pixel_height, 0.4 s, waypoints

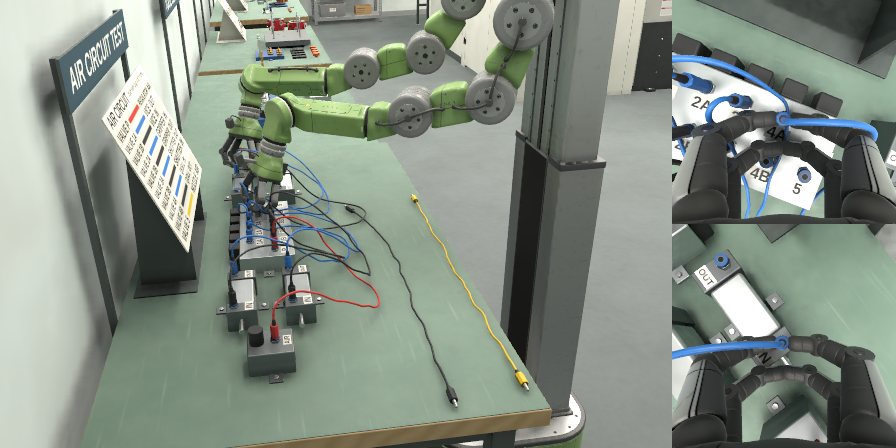R -298 655 1711, -22 91 -37, -88 -2 47, 8, tips 19 -13 130, 18 11 129, -18 5 130, -18 -5 130. L -225 660 1444, -35 92 -17, -47 -1 88, 8, tips 18 11 130, 18 -13 130, -18 -5 131, -18 4 131. Base. Camera 709, -2 44 90, 100 4 0

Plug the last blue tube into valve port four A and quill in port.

R238170054501500499506t499496500i500503500m500503500r500497500 L253210049500500500510t501507501i500496501m500489500r500514499 B499501500
